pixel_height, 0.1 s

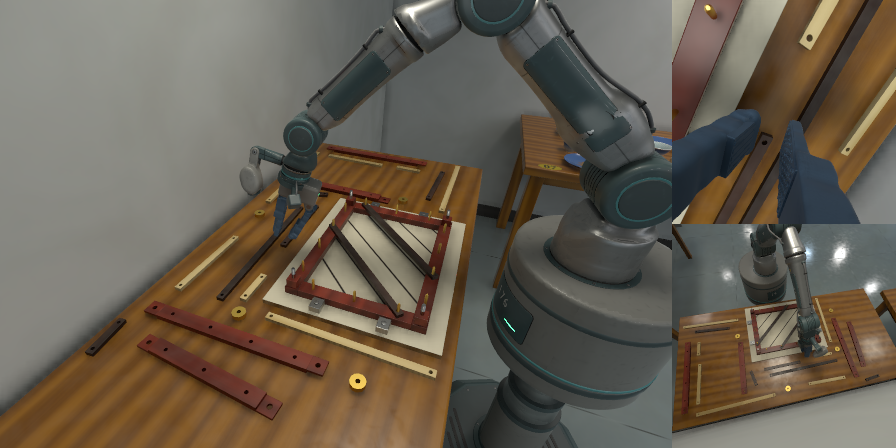R -122 496 711, -27 96 4, -95 -28 16, 22. Base. Camera 576, 1 56 83, 100 -2 0

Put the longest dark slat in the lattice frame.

R263232057500517499500 B500500500
